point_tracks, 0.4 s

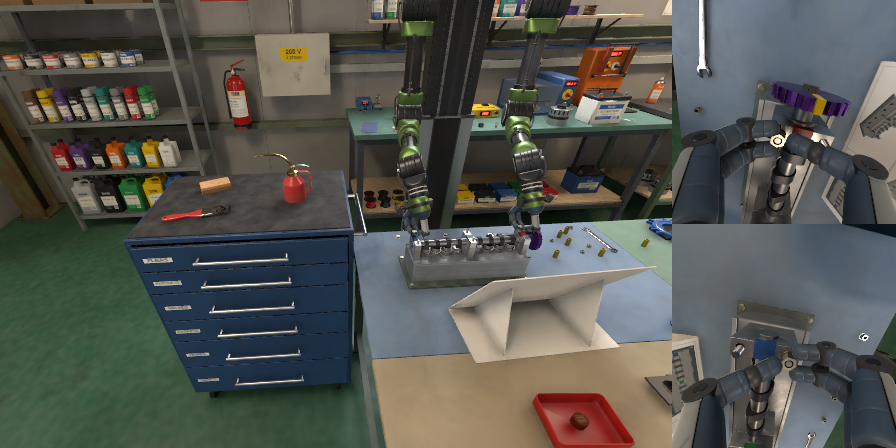R 272 37 1100, 2 83 55, -33 -52 79, 7, tips 0 -10 128, 12 16 130, -12 12 130. L 642 21 1114, 2 83 56, 19 55 -82, 6, tips 0 11 128, 12 -13 131, -12 -12 131. Base. Camera 802, -2 -83 -56
0: (418.6, 203.7, 1.034)
1: (416.3, 236.1, 1.090)
2: (412.1, 231.8, 1.111)
3: (0.000, -0.010, 0.128)
4: (0.012, 0.016, 0.130)
5: (-0.012, 0.012, 0.130)
10: (530.7, 199.1, 1.046)
11: (521.9, 231.2, 1.103)
12: (517.0, 227.0, 1.124)
13: (0.000, 0.011, 0.128)
14: (0.012, -0.013, 0.131)
15: (-0.012, -0.012, 0.131)
base: (0.000, 0.000, 0.000)

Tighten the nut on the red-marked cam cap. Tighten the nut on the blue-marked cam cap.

0: (419.1, 202.7, 1.036)
1: (419.5, 233.7, 1.099)
2: (409.3, 232.3, 1.107)
3: (0.000, -0.016, 0.129)
4: (0.012, 0.017, 0.130)
5: (-0.012, 0.015, 0.130)
10: (531.0, 198.1, 1.049)
11: (525.0, 229.2, 1.110)
12: (514.2, 227.1, 1.121)
13: (0.000, 0.015, 0.128)
14: (0.012, -0.017, 0.130)
15: (-0.012, -0.014, 0.130)
